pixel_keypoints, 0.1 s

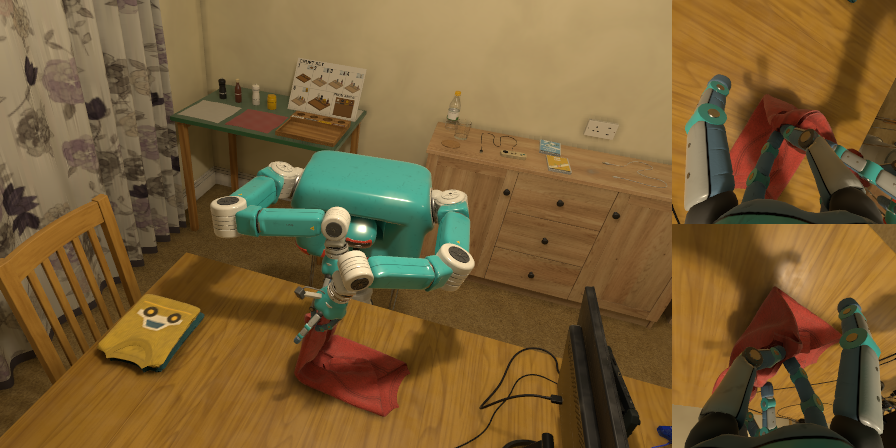R 5 191 1260, 2 90 44, 82 23 -53, 1, tips 0 -7 123, 76 0 122, 0 8 123, -76 0 122. L -49 246 1155, -43 67 61, -72 -66 22, 0, tips 0 4 125, 75 0 122, 0 -9 126, -76 0 122. Base. Camera 1056, 7 -82 -56

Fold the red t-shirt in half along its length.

R496544502496600501499603504t500526480i500500500m500465468r500500500 L494602503470637504478649502t500469475i500500500m500541461r500500500 B500499512
